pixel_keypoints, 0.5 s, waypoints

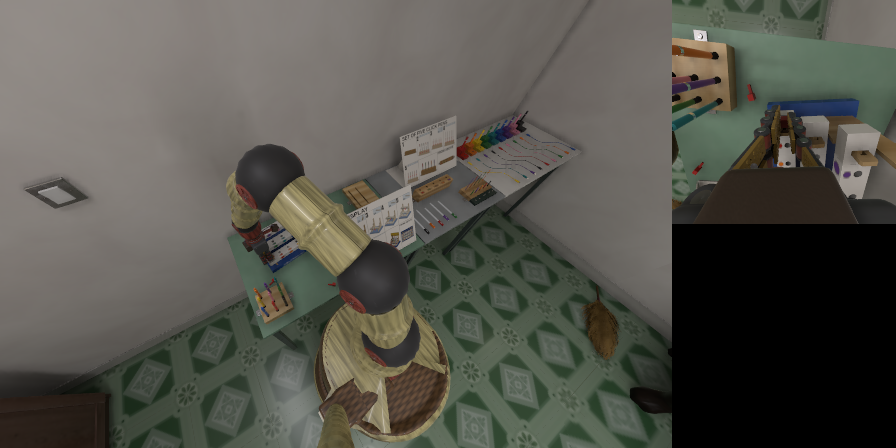R -300 146 962, -1 57 82, -62 -65 44, 11. Camera 969, 0 -57 -82

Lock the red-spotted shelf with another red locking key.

R422529500433555497427543503
